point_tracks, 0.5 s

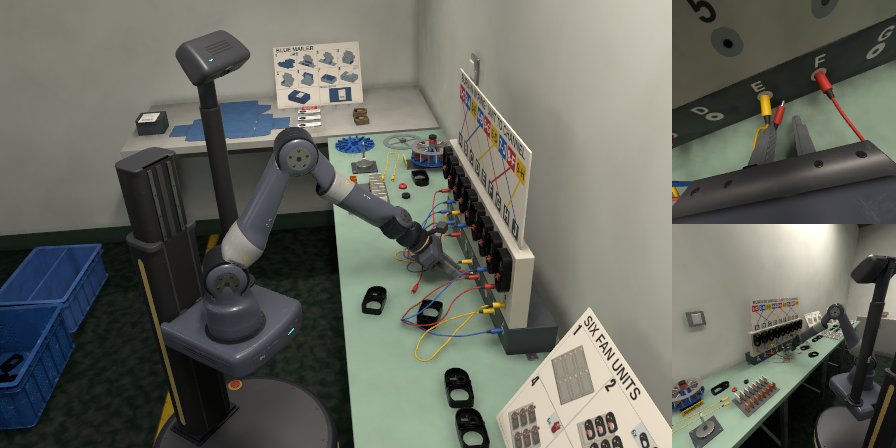R 326 127 1635, 76 58 28, -6 50 -86, 26. Base. Camera 956, -6 -87 -49
0: (423.2, 244.5, 1.602)
1: (454.2, 265.3, 1.655)
2: (456.0, 274.8, 1.616)
base: (0.000, 0.000, 0.000)

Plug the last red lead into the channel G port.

0: (424.9, 245.7, 1.603)
1: (456.3, 269.0, 1.646)
2: (457.1, 273.1, 1.628)
base: (0.000, 0.000, 0.001)
